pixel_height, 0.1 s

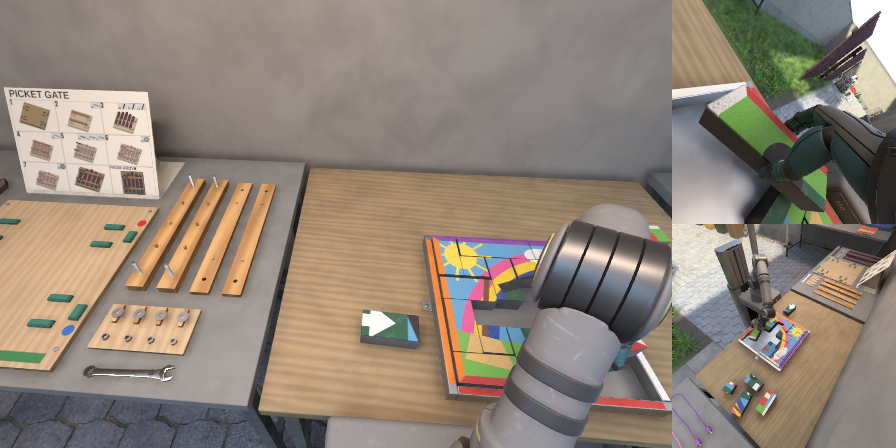R 465 578 259, 0 100 0, 22 0 -97, 52, tips 13 7 105, 18 71 105, 3 72 105. Base. Camera 670, 0 71 70, 100 0 0

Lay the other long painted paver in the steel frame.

R612353094500529500485t503541488i499472494m500484497
